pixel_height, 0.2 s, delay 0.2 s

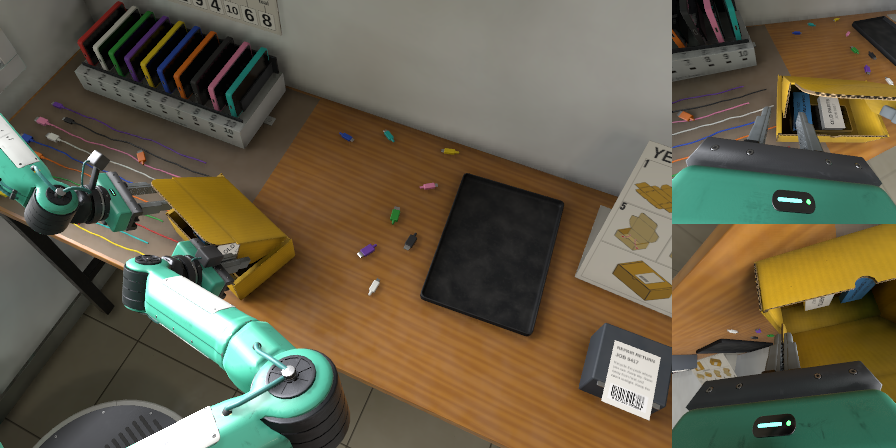R -214 938 485, 55 65 52, -66 -4 75, 2. L -379 910 615, 62 60 50, 60 5 -80, 38. Base. Camera 1044, -3 86 51, 100 4 0

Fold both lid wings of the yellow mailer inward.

R240260106500500500498 L146176166497556542518 B500500500
